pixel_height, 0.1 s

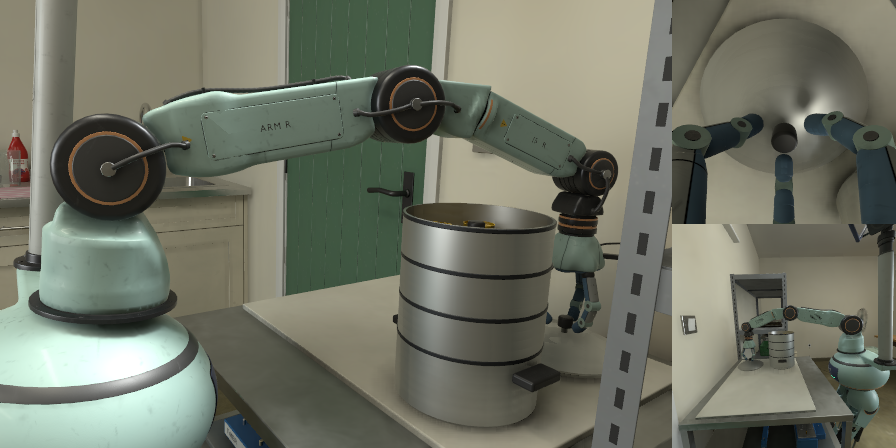R 404 319 839, 0 100 0, -72 0 -70, 43, tips 0 -30 146, 25 15 146, -25 14 146. Base. Camera 394, 1 19 98, 100 -3 0

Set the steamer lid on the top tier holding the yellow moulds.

R565319072500500500482t500511497i488493496m512493495 B500500500
